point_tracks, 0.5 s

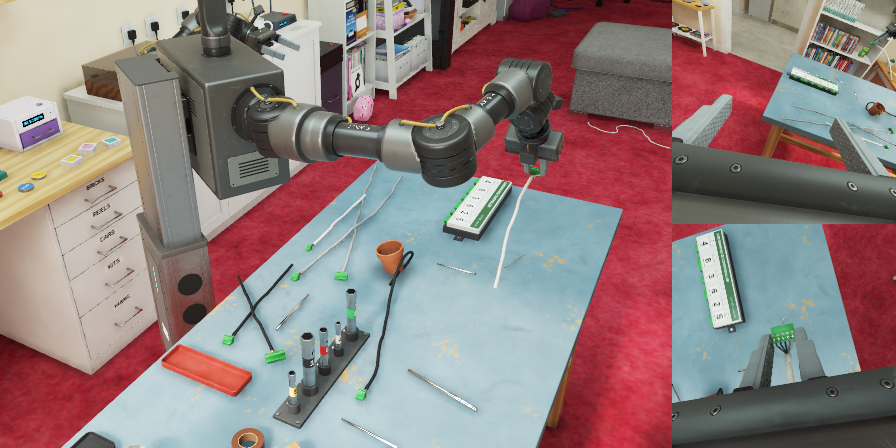R 438 -122 1483, 28 49 82, 86 25 -44, 25. L -148 -538 2112, 90 41 -15, -34 44 -83, 110. Base. Camera 966, -2 -85 -52
0: (532.4, 134.1, 1.385)
1: (524.7, 165.0, 1.493)
2: (545.0, 169.3, 1.473)
10: (253.7, 36.0, 2.129)
11: (279.0, 55.4, 2.058)
12: (295.7, 45.7, 2.166)
base: (0.000, 0.000, 0.000)

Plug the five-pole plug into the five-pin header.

0: (489.1, 117.8, 1.460)
1: (500.2, 151.7, 1.551)
2: (507.0, 154.7, 1.537)
10: (253.8, 35.9, 2.130)
11: (279.2, 55.2, 2.058)
12: (295.8, 45.5, 2.166)
